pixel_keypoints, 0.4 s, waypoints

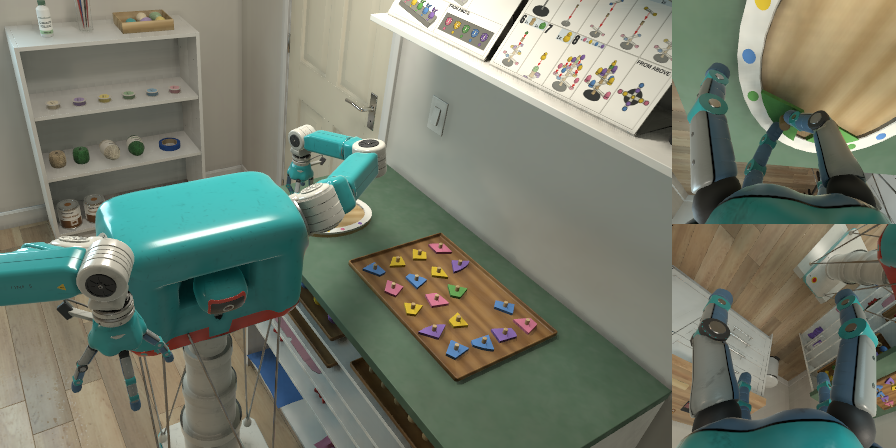R -346 239 959, -9 82 57, 87 -22 44, 126, tips 0 -73 123, 72 0 123, 0 72 123, -72 0 123. L -123 -96 1952, -9 81 58, 99 14 -5, 6, tips 0 9 123, 75 0 122, 0 -10 122, -75 0 122. Base. Camera 1094, 9 -82 -57

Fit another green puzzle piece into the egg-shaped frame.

Ri500500500m500500500r500500500 L464414504464461504460460504t500489494i500500500m500516490r499500500 B500500500
